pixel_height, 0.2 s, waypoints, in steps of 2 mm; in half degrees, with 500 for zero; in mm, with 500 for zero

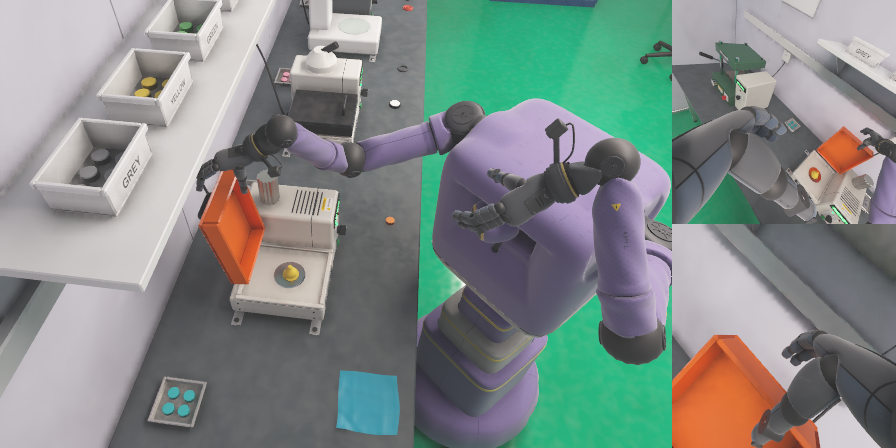R -265 831 825, -32 94 -5, -94 -33 -13, 83, tips 17 -11 104, 26 92 107, 7 92 107. L 241 604 577, -53 55 64, 58 -32 75, 83, tips 17 11 104, 26 -92 107, 7 -92 107. Camera 2051, 0 76 65, 100 0 0

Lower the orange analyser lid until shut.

R219186609500500501500t500500500i500500500m500500500 L478195723
